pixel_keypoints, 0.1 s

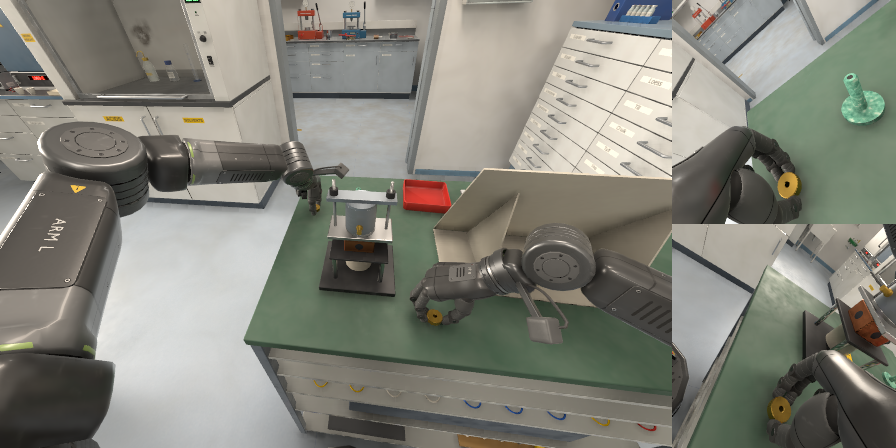R 187 173 472, 2 76 65, -93 -23 29, 22, tips 15 28 124, 24 65 126, 6 65 125, -10 40 64, -21 39 58. L -63 -50 737, 2 75 66, -7 66 -75, 22, tips 15 -28 124, 24 -65 125, 7 -65 125, -10 -40 64, -21 -39 57. Base. Head 18 37. Camera 463, -3 -75 -66

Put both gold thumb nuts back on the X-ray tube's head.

R616573487606636494591629485t501514496i499493498m500493497r500500497l501501497 L474415493477475502479466486t501490498i499506499m499504498r500500497l501500498
